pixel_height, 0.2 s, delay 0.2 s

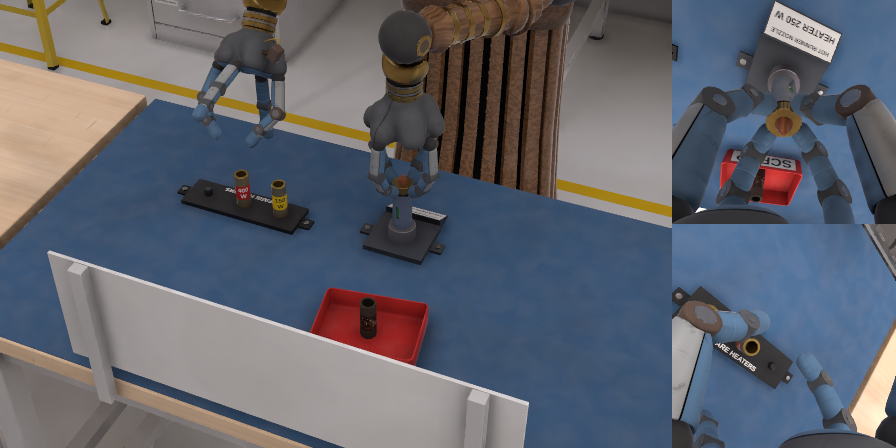R -207 1130 1578, -25 78 -58, -92 0 40, 46, tips 0 -33 179, 146 0 157, 0 33 178, -143 0 160. L 81 1177 1492, 0 100 0, 73 0 68, 27, tips 0 23 178, 23 0 178, 0 -24 178, -24 1 178. Camera 1307, -2 65 76, 100 3 0

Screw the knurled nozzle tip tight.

R233132177500500500501t500500500i500500500m500500500r496500496 L402181130500593500486t500469479i456500466m500543467r545500465
